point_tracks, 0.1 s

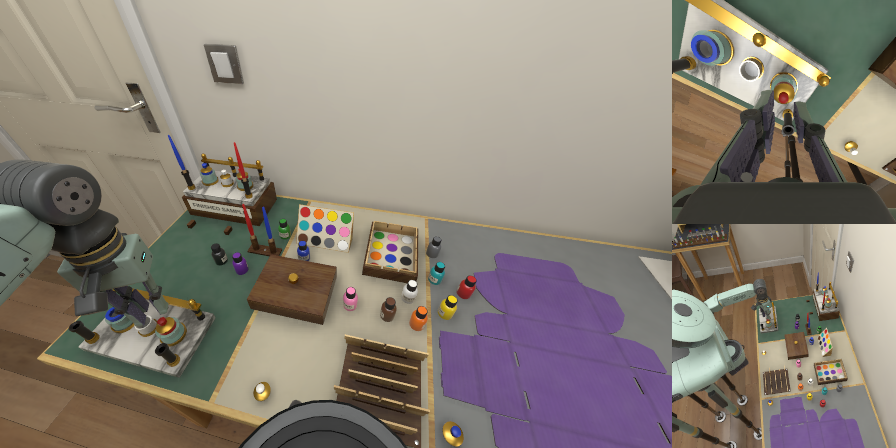R -325 145 466, -1 73 68, 96 -19 22, 22. Base. Camera 547, 0 -73 -68
0: (109.9, 262.5, 0.385)
1: (135.3, 309.1, 0.462)
2: (161.8, 303.0, 0.471)
base: (0.000, 0.000, 0.000)

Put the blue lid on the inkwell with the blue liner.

0: (109.9, 262.7, 0.385)
1: (135.3, 309.3, 0.462)
2: (161.8, 303.1, 0.471)
base: (-0.005, 0.005, 0.000)
